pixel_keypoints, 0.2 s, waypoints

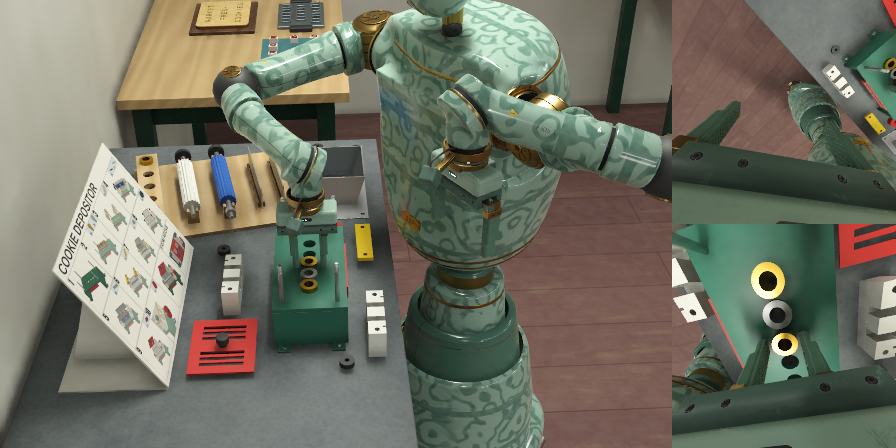R -50 68 1746, 4 83 55, -100 4 0, 41. L 193 9 1403, 3 83 56, -54 -46 71, 110. Base. Camera 1125, -2 -83 -56

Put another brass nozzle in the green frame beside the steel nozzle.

R469473500490550500455553500 L628406500 B500500500
